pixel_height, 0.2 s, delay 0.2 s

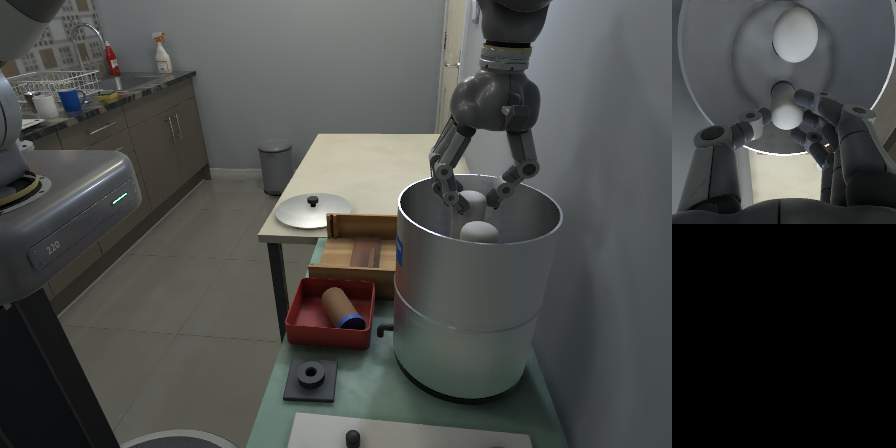R 197 267 560, -7 100 1, -99 -7 11, 41, tips 0 -29 175, 30 21 176, 0 36 178, -30 21 176. Base. Camera 547, -2 49 87, 100 4 0

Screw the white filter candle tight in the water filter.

R474192280499566500485t500514496i500498500m500483497r500497500 B500500500
